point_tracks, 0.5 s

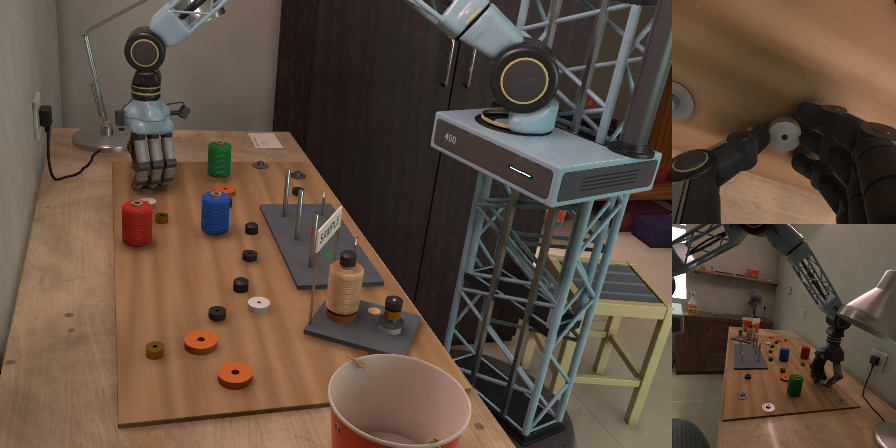R -419 -107 1568, -11 91 40, 59 38 -71, 29, tips 0 -26 176, 30 20 177, 0 26 178, -30 20 177. Camera 623, 11 -91 -41
0: (145.0, 122.0, 1.520)
1: (140.8, 170.8, 1.585)
2: (149.6, 178.3, 1.551)
3: (0.000, -0.026, 0.176)
4: (0.030, 0.020, 0.177)
5: (0.000, 0.026, 0.178)
6: (-0.030, 0.020, 0.177)

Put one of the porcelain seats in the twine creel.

0: (151.3, 104.5, 1.497)
1: (148.1, 155.9, 1.557)
2: (154.5, 160.8, 1.533)
3: (0.000, -0.022, 0.175)
4: (0.030, 0.019, 0.177)
5: (0.000, 0.019, 0.176)
6: (-0.030, 0.019, 0.177)
